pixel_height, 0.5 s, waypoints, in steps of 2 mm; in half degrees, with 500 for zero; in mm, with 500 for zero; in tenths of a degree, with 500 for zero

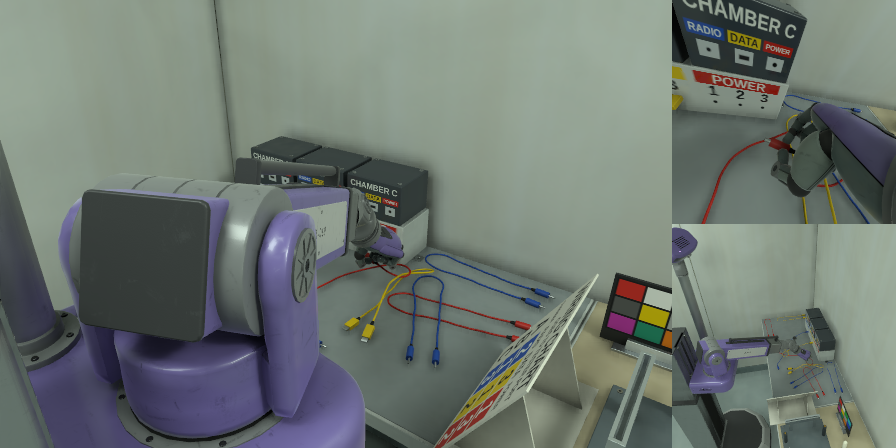R 67 604 981, -19 94 28, 88 3 47, 0, tips 18 36 104, 19 59 104, 7 33 72, -8 29 66, -17 31 59. Base. Camera 1423, -1 46 89, 100 2 0

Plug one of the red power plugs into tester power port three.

R371258408507564499501t500506496i501492495m500500498r500500497l501500499 B500500500
